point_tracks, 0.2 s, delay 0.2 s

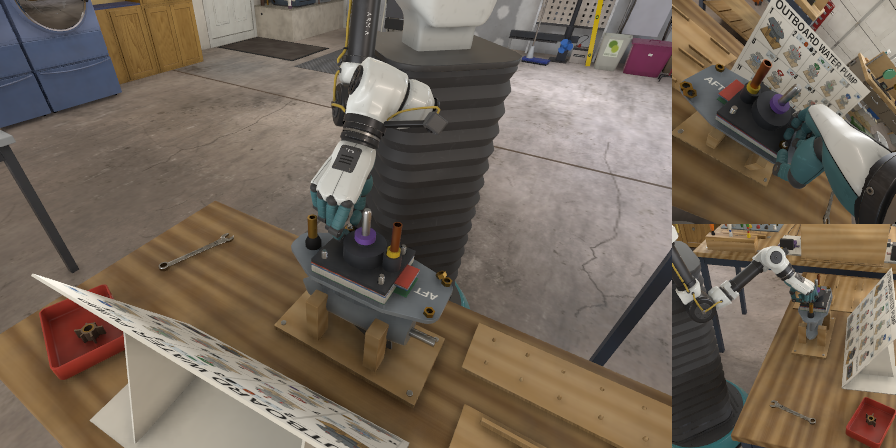R 20 13 593, -1 80 60, -49 52 -70, 8, tips 17 30 106, 18 64 108, 6 43 73, -9 40 65, -21 39 58. Base. Camera 562, 1 -79 -61
0: (349.8, 164.0, 0.520)
1: (351.4, 226.6, 0.602)
2: (343.2, 236.0, 0.583)
3: (0.017, 0.030, 0.106)
4: (0.018, 0.064, 0.108)
5: (0.006, 0.043, 0.073)
6: (-0.009, 0.040, 0.065)
7: (-0.021, 0.039, 0.058)
base: (0.000, 0.000, 0.000)

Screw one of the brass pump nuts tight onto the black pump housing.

0: (349.1, 163.6, 0.520)
1: (349.6, 227.5, 0.599)
2: (343.9, 234.3, 0.585)
3: (0.018, 0.034, 0.107)
4: (0.019, 0.056, 0.107)
5: (0.006, 0.043, 0.074)
6: (-0.010, 0.040, 0.066)
7: (-0.021, 0.039, 0.060)
